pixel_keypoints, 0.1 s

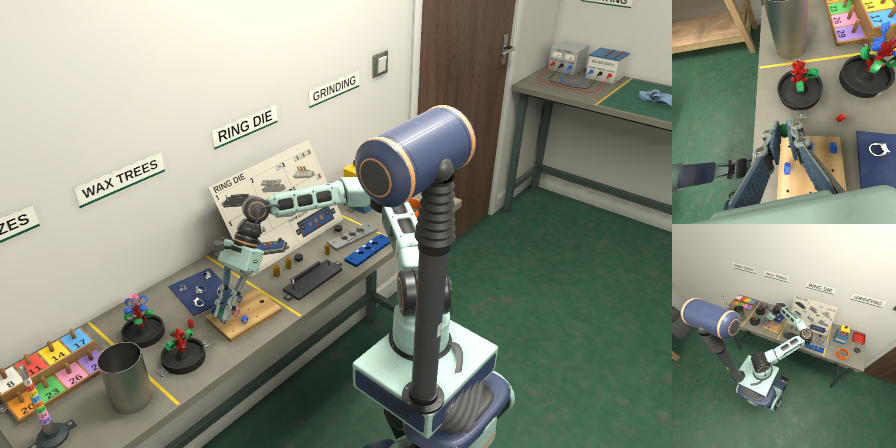R -293 228 1552, -30 95 3, -85 -28 45, 12. Base. Camera 1135, -3 -83 -55

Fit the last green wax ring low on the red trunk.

R384557480383627486374624481 B500500500
